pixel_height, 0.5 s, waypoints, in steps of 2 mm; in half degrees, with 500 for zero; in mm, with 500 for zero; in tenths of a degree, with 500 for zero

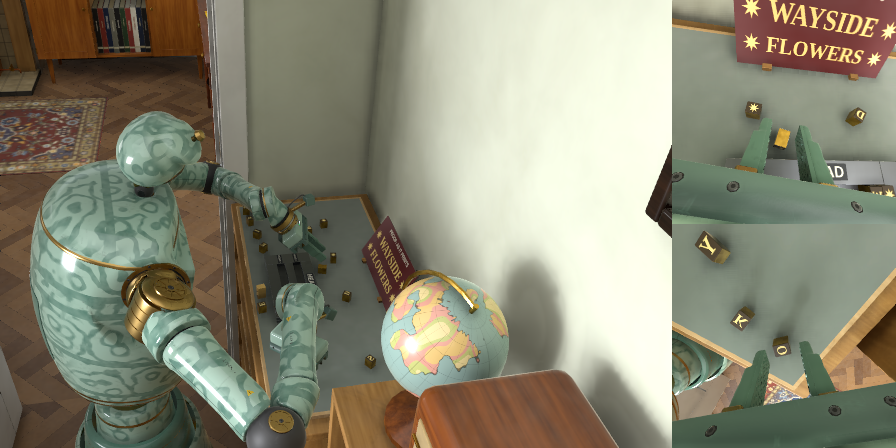R -23 1038 906, 0 100 0, 86 0 -51, 35. L 15 1026 1320, 69 72 4, 6 -1 -100, 28. Base. Camera 1941, 3 58 82, 100 -5 0

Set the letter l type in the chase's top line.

R297377451 L320256451500500500500 B500500500
